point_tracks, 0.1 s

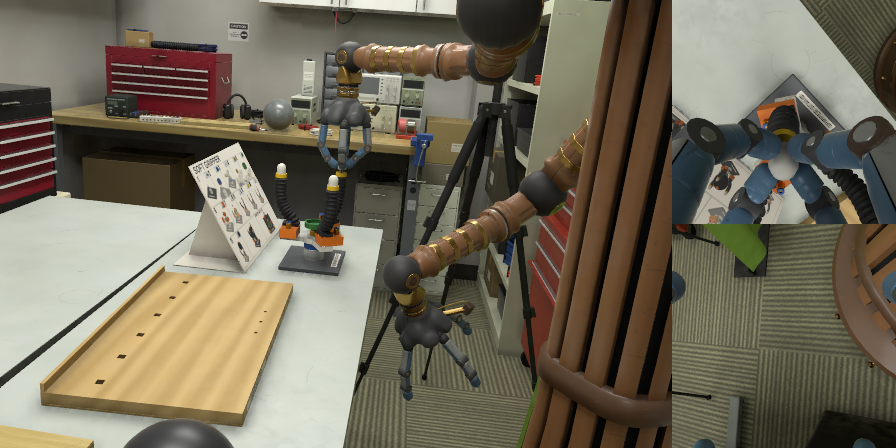R 241 322 1426, 36 76 53, -70 60 -38, 195, tips 0 -110 179, 109 0 179, 0 109 179, -109 0 179. L 18 -167 1664, -7 96 28, 99 9 -7, 19, tips 0 18 174, 18 2 174, 0 -21 176, -19 1 174. Base. Camera 1311, 7 -96 -28
0: (422.4, 325.4, 1.362)
1: (465.0, 329.0, 1.468)
2: (407.1, 391.9, 1.385)
3: (0.000, -0.110, 0.179)
4: (0.109, 0.000, 0.179)
5: (0.000, 0.109, 0.179)
6: (-0.109, 0.000, 0.179)
10: (344.9, 118.7, 1.630)
11: (348.7, 163.2, 1.662)
12: (334.6, 161.9, 1.665)
13: (0.000, 0.018, 0.174)
14: (0.018, 0.002, 0.174)
15: (0.000, -0.021, 0.176)
16: (-0.019, 0.001, 0.174)
base: (0.000, 0.000, 0.000)

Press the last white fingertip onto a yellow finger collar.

0: (422.3, 325.4, 1.362)
1: (465.0, 328.9, 1.468)
2: (407.1, 392.0, 1.385)
10: (344.5, 120.2, 1.631)
11: (345.6, 164.3, 1.663)
12: (337.1, 163.6, 1.665)
13: (0.000, 0.003, 0.165)
14: (-0.004, 0.008, 0.159)
15: (-0.001, -0.017, 0.174)
16: (0.003, 0.008, 0.159)
